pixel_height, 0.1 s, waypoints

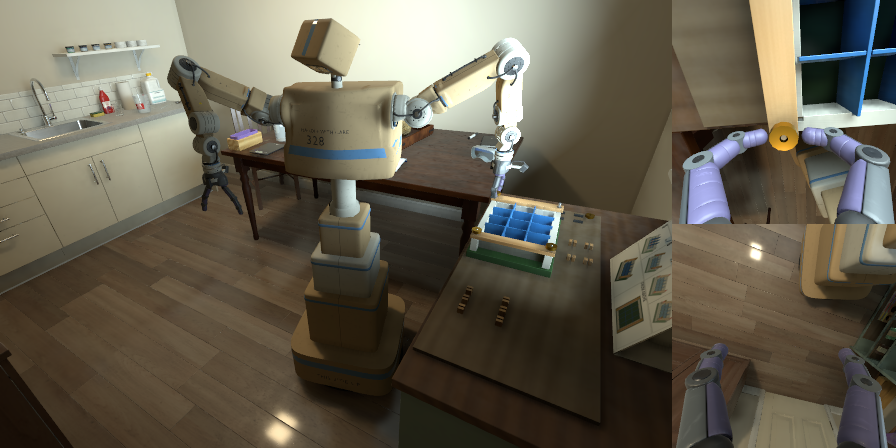R -442 565 1144, 0 100 0, 96 0 -29, 126, tips 0 -74 146, 0 74 147. L 572 614 1238, 0 100 0, -57 0 -82, 35, tips 0 27 129, 0 -25 131. Base. Camera 713, -3 49 87, 100 6 0

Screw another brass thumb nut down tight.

R221208147500500500500 L495194099500466500501t500500500i500499500 B499500500
